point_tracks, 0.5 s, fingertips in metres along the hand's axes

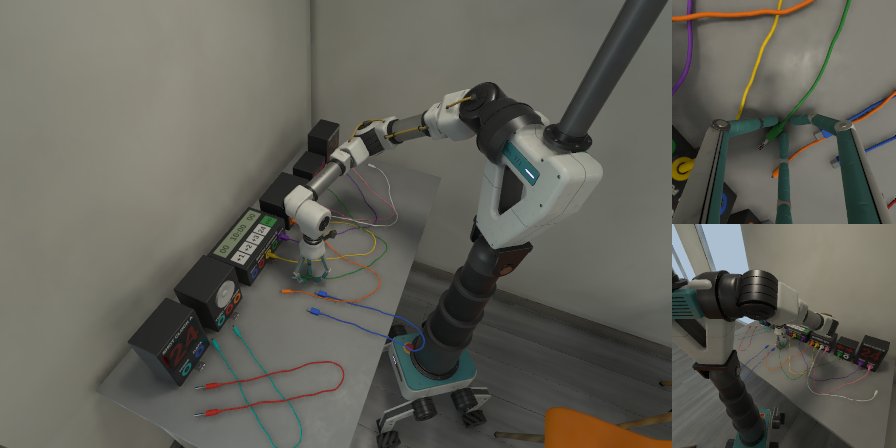R -86 181 1220, -9 68 72, 17 73 -66, 23, tips 0 -17 200, 15 9 199, -16 9 199. Base. Camera 1029, 4 -68 -73
0: (310.9, 254.5, 1.133)
1: (308.7, 271.4, 1.234)
2: (310.3, 281.9, 1.206)
3 thumb: (0.000, -0.017, 0.200)
4 index: (0.015, 0.009, 0.199)
5 middle: (-0.016, 0.009, 0.199)
base: (0.000, 0.000, 0.000)

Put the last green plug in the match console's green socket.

0: (310.8, 254.5, 1.133)
1: (308.8, 272.8, 1.231)
2: (310.0, 280.4, 1.210)
3 thumb: (0.000, -0.013, 0.199)
4 index: (0.009, 0.005, 0.200)
5 middle: (-0.013, 0.007, 0.200)
